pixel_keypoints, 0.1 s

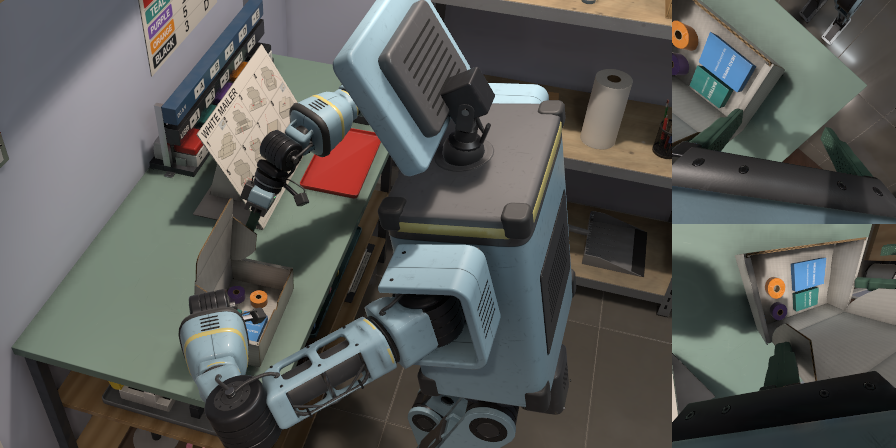R -196 22 1872, -38 86 34, -13 32 -94, 0. L -226 279 1716, 2 57 82, 14 81 -57, 110. Base. Camera 1447, 1 -73 -68

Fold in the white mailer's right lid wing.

R430464486407524492404532490 L382664508392752502388666508
